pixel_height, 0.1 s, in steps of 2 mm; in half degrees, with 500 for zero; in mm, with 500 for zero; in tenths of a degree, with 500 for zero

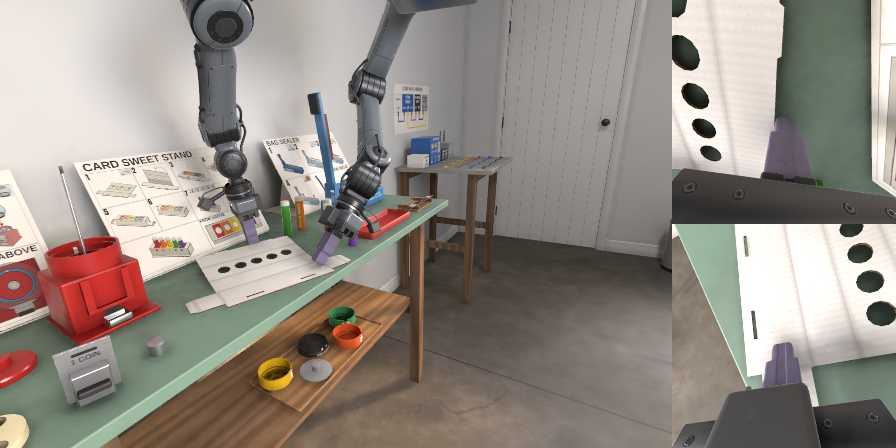R -55 306 744, -54 76 -37, -56 0 83, 0. L -234 291 856, 10 99 12, -47 -6 88, 0. Base. Camera 1176, -2 29 96, 100 6 0

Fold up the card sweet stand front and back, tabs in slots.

R319261430501500499501 L252234451508500484500 B500500500
